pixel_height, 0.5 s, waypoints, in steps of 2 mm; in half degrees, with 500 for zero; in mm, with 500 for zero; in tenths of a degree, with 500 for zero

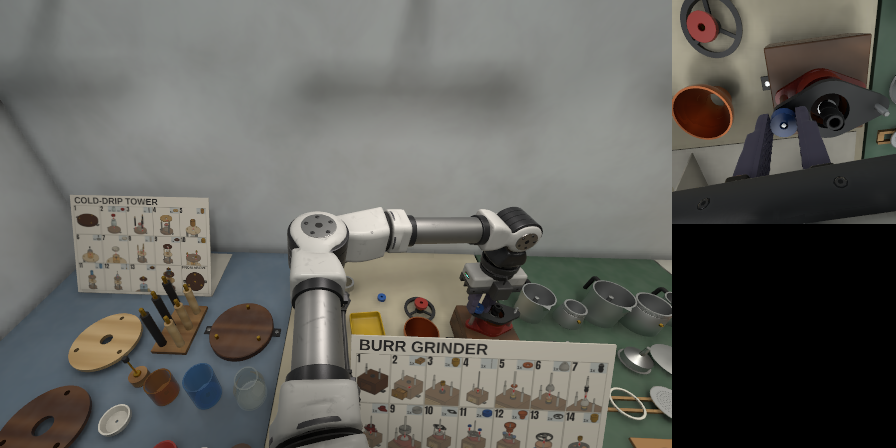R 325 547 419, 0 100 1, 100 0 6, 23. Base. Camera 1475, 0 60 80, 100 0 0

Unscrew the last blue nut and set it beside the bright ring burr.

R477305464500373499477 B500500500
